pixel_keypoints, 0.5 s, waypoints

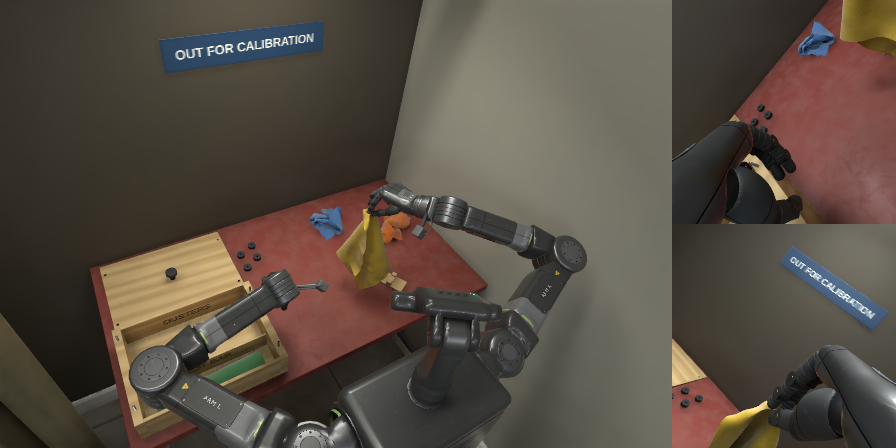R 102 -38 1187, -53 32 78, -61 -78 -9, 0, tips 15 38 126, 24 51 126, 6 52 126, -10 43 56, -22 42 51. L -146 214 1206, -9 71 70, 16 70 -70, 22, tips 15 -28 124, 24 -66 125, 7 -66 125, -10 -41 66, -21 -40 59. Base. Camera 2026, 9 -71 -69

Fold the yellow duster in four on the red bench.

R564453500t501520493i498492497m499491495r500500500l500500500 L447572500447620502446605498i500500500m500500500r500500499l499500499
